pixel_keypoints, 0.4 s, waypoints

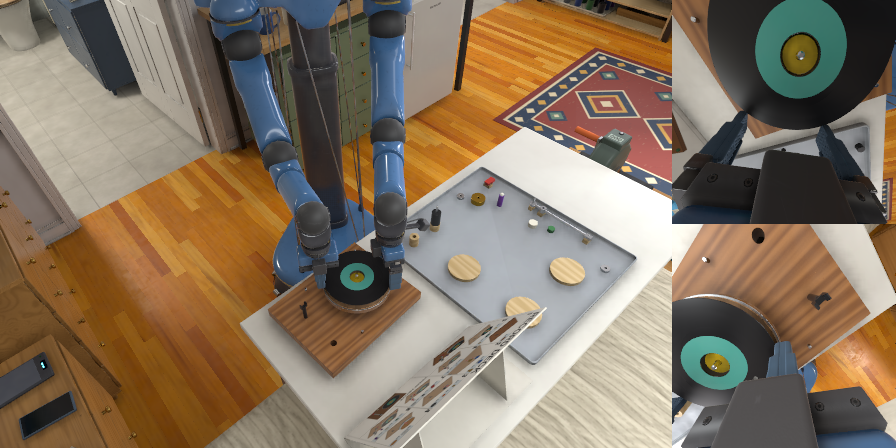R -39 147 1235, 5 72 69, -99 15 -8, 0. L 139 116 1249, 8 67 74, -17 -72 67, 94. Base. Camera 1109, -6 -68 -73

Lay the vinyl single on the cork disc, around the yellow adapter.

R481536503490582504482584504 L551520502544542499555591503 B500500500
